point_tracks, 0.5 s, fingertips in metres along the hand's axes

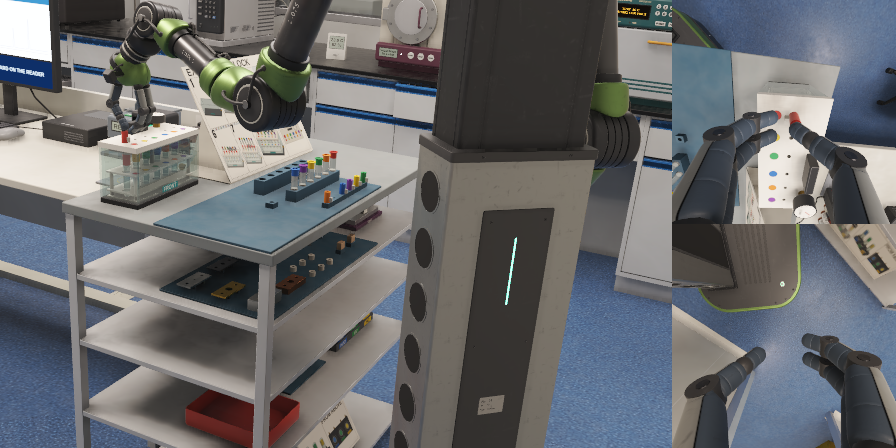R 363 195 1695, -7 94 33, -32 -34 89, 39, tips 0 -29 145, 12 28 147, -12 28 147. L -438 -211 1708, -8 94 34, -91 -21 37, 12, tips 0 14 144, 12 -15 147, -12 -14 147. Base. Camera 1435, 7 -94 -33
0: (514.8, 263.0, 1.655)
1: (514.1, 321.8, 1.669)
2: (499.9, 309.5, 1.722)
3 thumb: (0.000, -0.029, 0.145)
4 index: (0.012, 0.028, 0.147)
5 middle: (-0.012, 0.028, 0.147)
10: (128.9, 67.4, 1.667)
11: (123.1, 122.7, 1.714)
12: (135.2, 125.2, 1.702)
13 thumb: (0.000, 0.014, 0.144)
14 index: (0.012, -0.015, 0.147)
15 middle: (-0.012, -0.014, 0.147)
base: (0.000, 0.000, 0.000)

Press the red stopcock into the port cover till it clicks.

0: (514.4, 262.8, 1.656)
1: (513.9, 321.6, 1.669)
2: (499.6, 309.3, 1.722)
3 thumb: (0.000, -0.029, 0.146)
10: (131.5, 64.0, 1.667)
11: (124.3, 119.4, 1.715)
12: (140.6, 122.3, 1.699)
13 thumb: (0.000, 0.023, 0.148)
14 index: (0.012, -0.017, 0.147)
15 middle: (-0.012, -0.016, 0.147)
